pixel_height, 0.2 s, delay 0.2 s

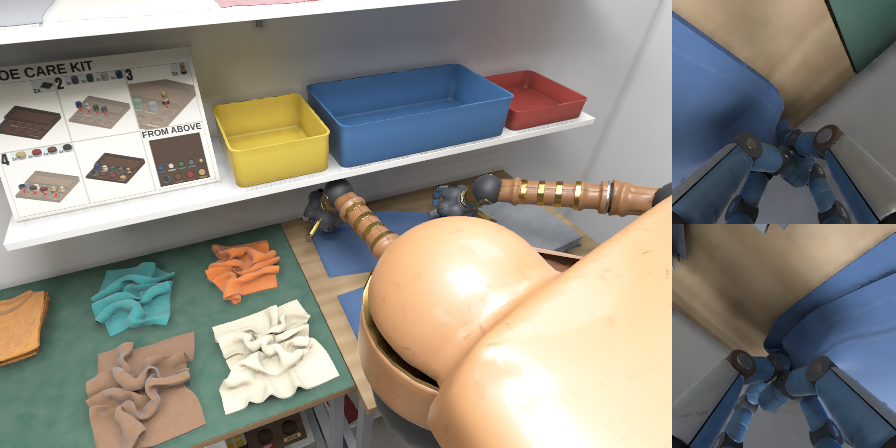R 352 884 1124, -22 78 59, -94 0 -35, 0, tips 0 -4 175, -20 0 142, -2 16 179, -42 0 179. L -51 880 1098, -22 77 59, -94 0 -34, 0, tips 0 5 176, -20 0 142, -2 -15 178, -27 0 179. Base. Camera 920, 0 64 77, 100 -1 0

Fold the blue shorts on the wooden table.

R444215049500500500500t500505497i500500500m502486492r500500500 L321222050500500500499t500493496i500500500m502513493r500500500 B500500500
